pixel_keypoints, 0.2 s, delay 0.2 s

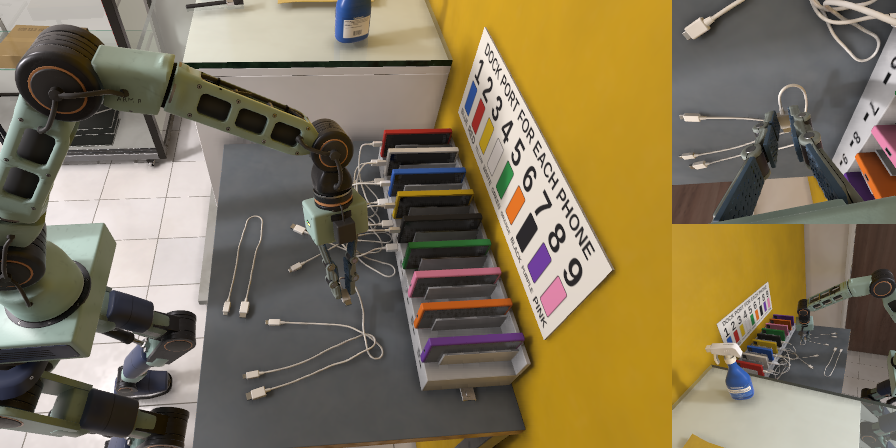R 13 113 848, 9 83 54, 93 -27 26, 15. Base. Camera 802, 4 -61 -79

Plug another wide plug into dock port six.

R504507504514584511520574512 B500500500
